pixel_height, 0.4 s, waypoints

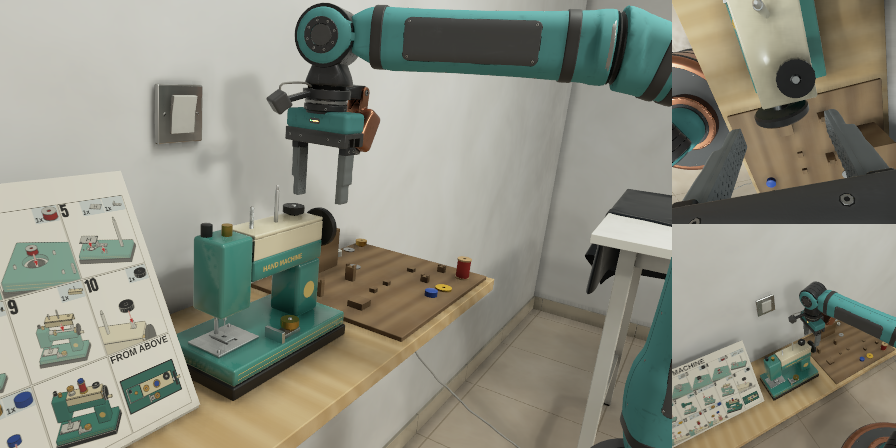R -11 181 838, 0 100 0, -81 1 59, 70. Base. Camera 405, 2 27 96, 100 -7 0

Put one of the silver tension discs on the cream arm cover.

R321222174500497500500 B500500500
